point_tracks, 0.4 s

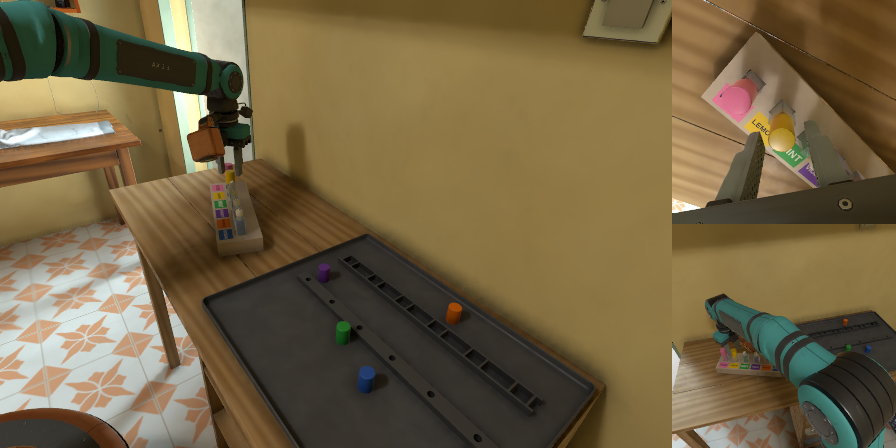R -277 -142 988, -4 86 51, 97 15 -18, 38. Camera 1278, 5 -86 -51
0: (224.4, 123.2, 0.927)
1: (219.1, 167.3, 0.993)
2: (239.5, 170.1, 0.983)

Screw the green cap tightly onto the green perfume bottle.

0: (230.5, 110.3, 0.861)
1: (223.2, 159.9, 0.919)
2: (247.3, 160.0, 0.925)
